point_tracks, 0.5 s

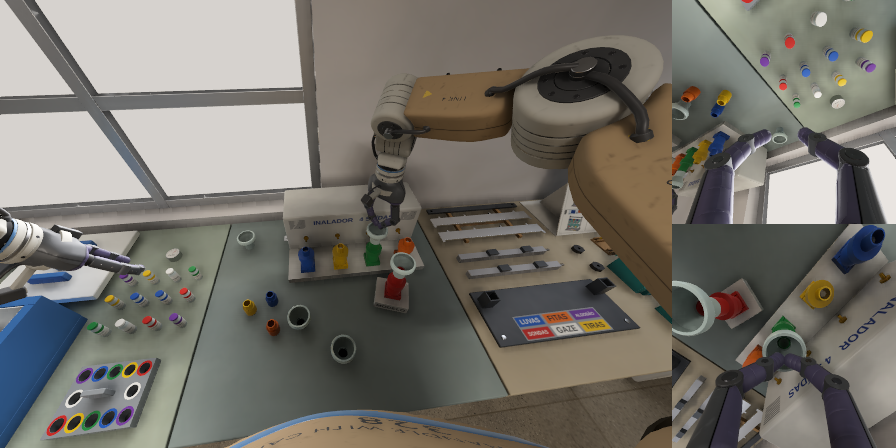R 114 -2 592, -1 70 72, -72 -51 48, 0, tips 0 -7 145, 0 7 145. L -424 82 460, 17 36 92, -91 -30 29, 30, tips 0 24 146, 0 -23 146. Base. Head -7 45. Camera 609, 0 -70 -72
0: (385.7, 185.3, 0.506)
1: (381.1, 224.2, 0.588)
2: (375.0, 220.4, 0.597)
3: (0.000, -0.007, 0.145)
4: (0.000, 0.007, 0.145)
10: (50.2, 248.0, 0.350)
11: (120.6, 258.8, 0.467)
12: (136.4, 267.4, 0.453)
13: (0.000, 0.024, 0.146)
14: (0.000, -0.023, 0.146)
base: (0.000, 0.000, 0.000)
head: (-0.122, 0.794)

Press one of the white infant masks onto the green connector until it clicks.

0: (385.2, 189.2, 0.514)
1: (381.4, 227.6, 0.594)
2: (374.1, 223.0, 0.606)
3: (0.000, -0.010, 0.146)
4: (0.000, 0.010, 0.147)
10: (50.3, 248.0, 0.350)
11: (120.6, 258.8, 0.467)
12: (136.4, 267.4, 0.453)
14: (0.000, -0.022, 0.146)
